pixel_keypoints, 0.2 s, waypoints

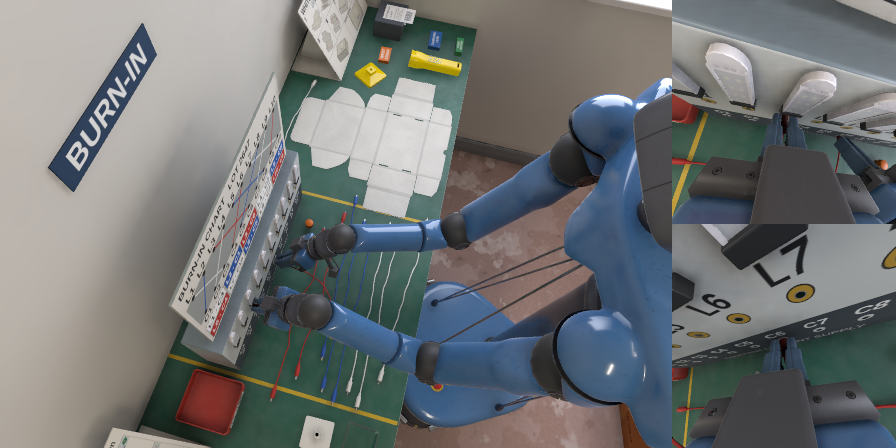R -153 107 1300, -75 31 59, 25 -70 67, 10. L -195 209 1155, -67 8 74, 26 -90 34, 10. Base. Camera 2066, 2 -43 -90

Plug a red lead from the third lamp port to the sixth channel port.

R477538500445558502448550497 L451625502424615499421626502 B501500500
